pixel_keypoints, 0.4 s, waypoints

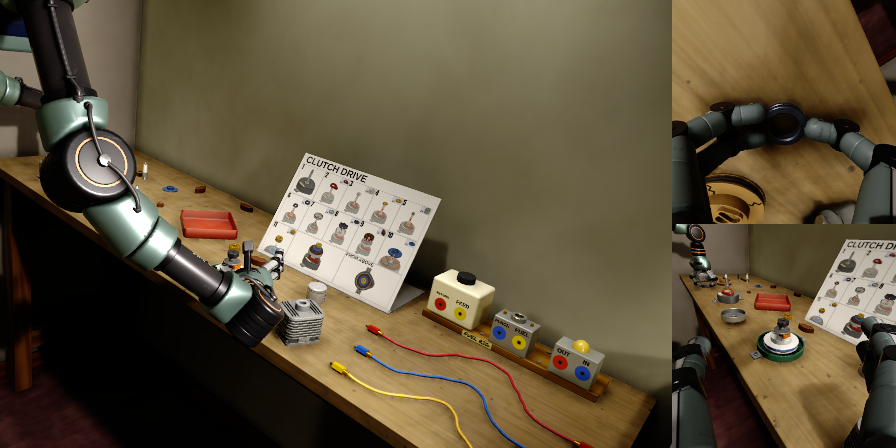R -180 72 1100, -23 -30 93, 97 -6 22, 126, tips 0 -75 146, 12 74 147, -12 74 147. L -751 -83 1657, -17 93 34, -97 -10 -22, 29, tips 0 25 130, 12 -22 131, -12 -21 131. Base. Camera 599, 17 -93 -33

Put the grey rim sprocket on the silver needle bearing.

R411591501366559501443551501 L240395500232454500245456498t500495497i500504497m500503498 B500500500
